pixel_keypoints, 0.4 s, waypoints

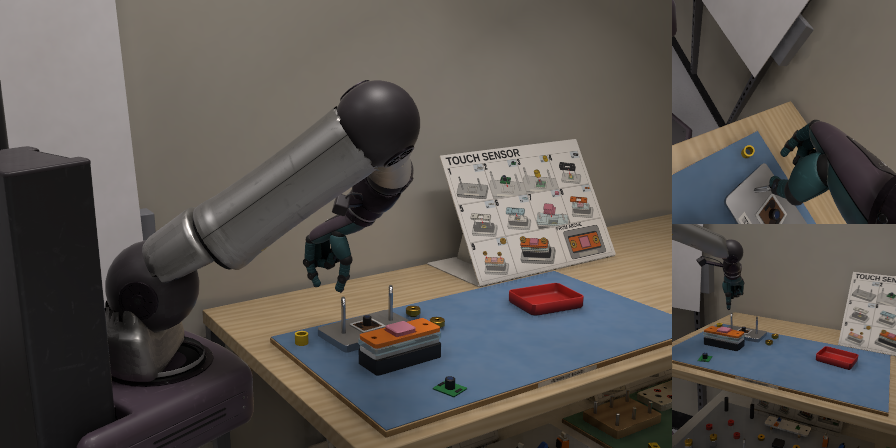R -14 102 1344, 1 96 27, -83 -14 54, 19, tips 15 24 124, 15 71 125, 6 44 74, -10 40 66, -21 39 59. Base. Camera 571, -1 -96 -26

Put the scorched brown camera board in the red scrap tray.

R528478516538578516516573514t500500500i500499500m500499499r500500500l500500500 B500500500
